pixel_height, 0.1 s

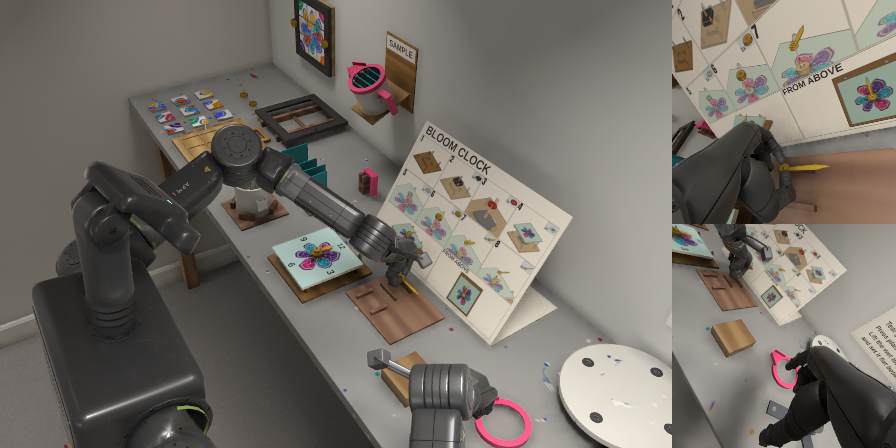R 174 846 574, 0 100 0, 56 0 83, 61, tips 15 -5 125, 15 99 125, 6 43 74, -10 41 65, -21 39 59. L 139 960 1001, 2 100 3, -52 4 -85, 2, tips 17 -34 106, 19 -57 108, 6 -44 69, -10 -40 61, -21 -40 55. Base. Camera 979, 0 63 78, 100 0 0

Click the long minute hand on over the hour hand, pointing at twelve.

R449417133500500500501t500499500i500500499m500500500r500500499l500500500 L400277022500500500498t500496498i501505497m500500498r500500498l500500498 B500500500
